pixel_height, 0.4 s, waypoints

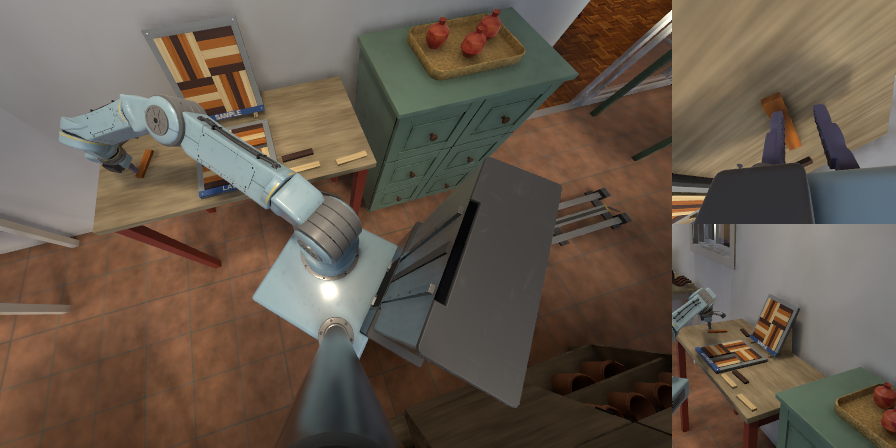R -702 651 459, -21 97 13, -97 -22 10, 30. Camera 685, 0 93 37, 100 0 0

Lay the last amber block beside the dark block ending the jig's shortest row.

R130166044502500498500
